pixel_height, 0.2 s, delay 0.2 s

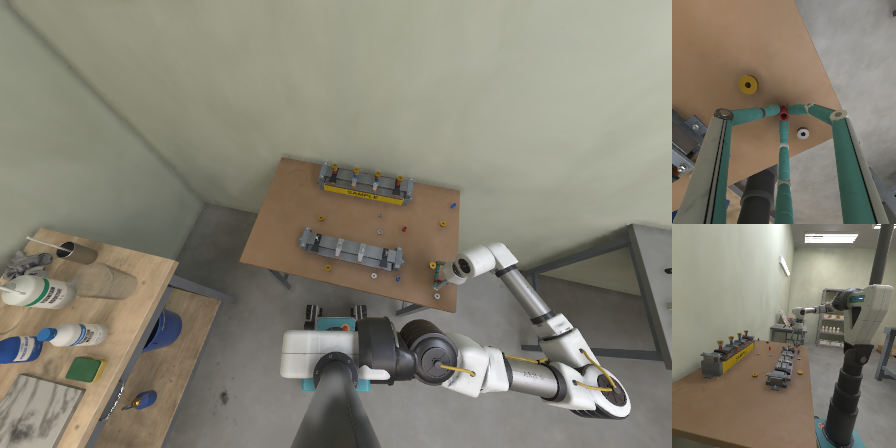R 408 1006 201, 0 100 0, 26 0 -97, 14, tips 0 -14 199, 11 7 200, -11 7 200. Base. Camera 1029, -1 91 41, 100 1 0

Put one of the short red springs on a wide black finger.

R437279035500500500486t500508497i489493496m511493495 B500500500
